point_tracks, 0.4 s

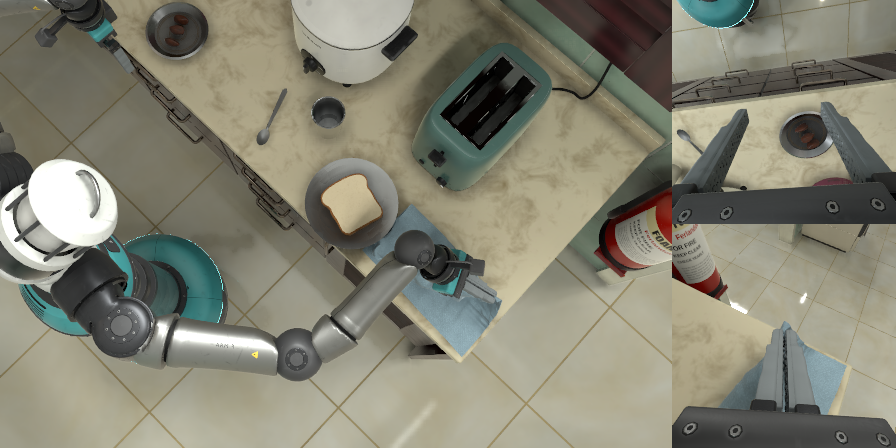R 295 138 1276, 70 41 59, -36 91 -21, 2. L -435 -337 1290, -1 20 98, -69 -71 14, 80. Camera 2188, 1 -20 -98
0: (450.8, 271.6, 1.206)
1: (489.7, 289.0, 1.278)
2: (486.2, 299.6, 1.274)
10: (90.1, 19.6, 1.172)
11: (95.7, 33.3, 1.297)
12: (128.6, 67.8, 1.283)

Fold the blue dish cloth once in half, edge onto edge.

0: (458.7, 267.9, 1.266)
1: (501.7, 277.0, 1.331)
2: (500.5, 286.7, 1.326)
10: (90.0, 19.8, 1.172)
11: (95.6, 33.4, 1.297)
12: (128.5, 68.0, 1.283)
